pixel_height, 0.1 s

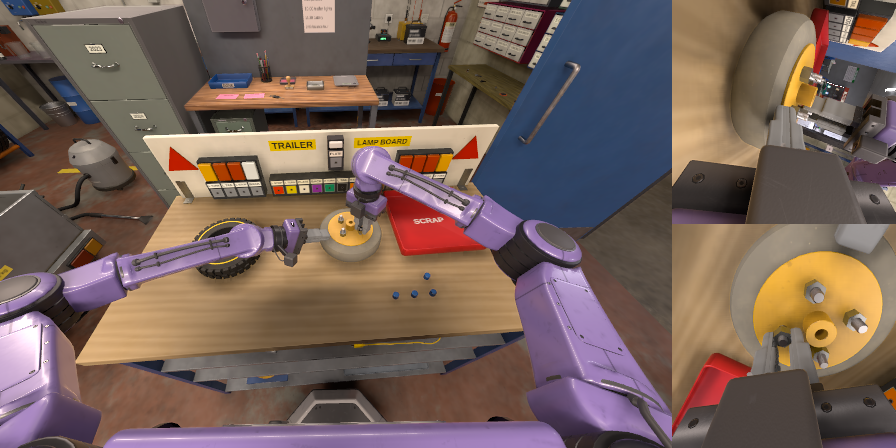R 77 489 429, 0 100 1, -77 0 64, 16. L -34 502 410, 85 36 39, 33 -93 15, 0. Base. Head -1 48. Camera 569, 0 74 67, 100 0 0

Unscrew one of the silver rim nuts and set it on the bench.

R362221100499500500484 L323235061499500501500 B500500500
